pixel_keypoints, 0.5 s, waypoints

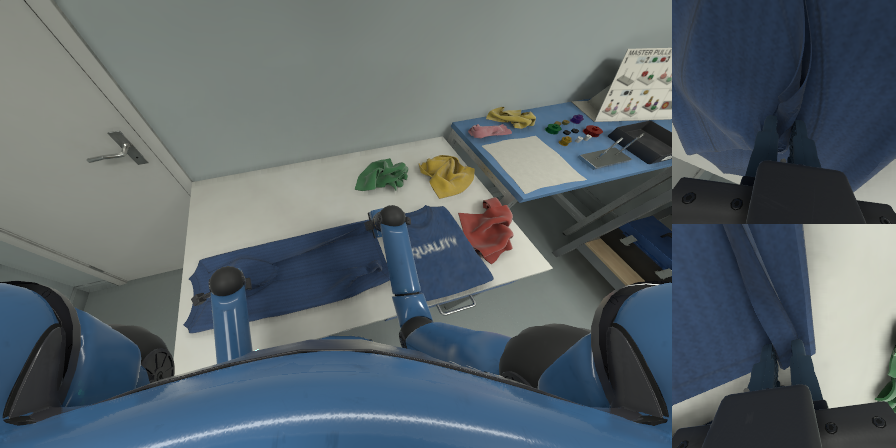R 140 11 881, -11 13 99, -24 -97 10, 16. L -322 217 741, -27 35 90, 25 93 -28, 16. Base. Head 0 57. Camera 1572, 0 -54 -84

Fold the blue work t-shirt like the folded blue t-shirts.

R550510464539522468537508469 L397591471403610468402593472 B500500500 E501500
